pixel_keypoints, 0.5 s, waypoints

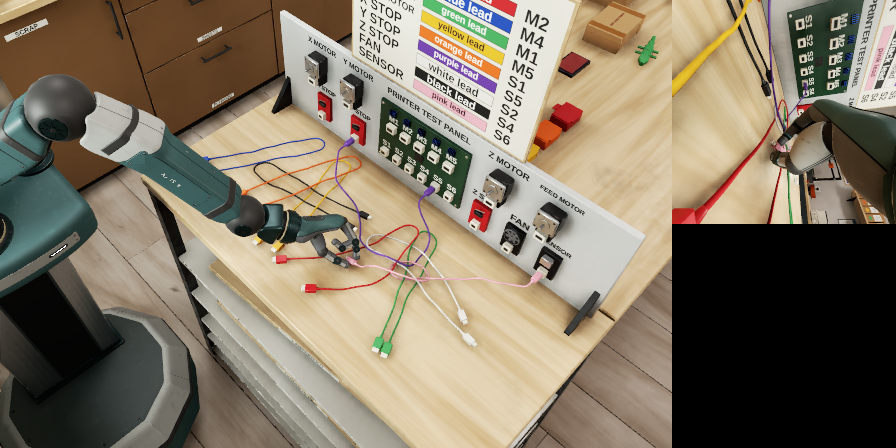R 27 70 1209, 54 76 36, 78 -61 12, 3, tips 15 35 123, 15 61 125, 6 43 68. Base. Camera 1009, -1 -62 -78

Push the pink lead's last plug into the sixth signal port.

R480483501507557500518544501t500495502i499503501m500500504 B500500500
